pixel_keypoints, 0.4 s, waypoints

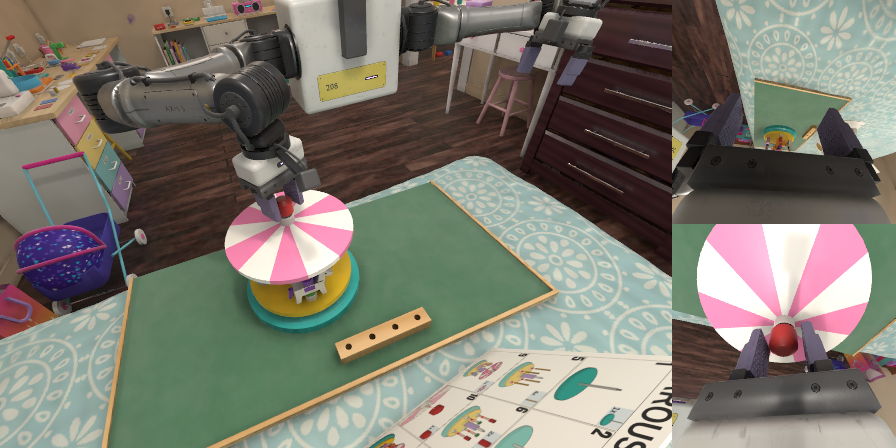R -90 -35 503, 9 72 68, -64 57 -52, 42. L 462 -334 662, -13 78 61, 40 60 -69, 94. Base. Camera 542, -9 -73 -68

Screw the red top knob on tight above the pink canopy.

R428369500454459488437476513 L740174500 B500500500
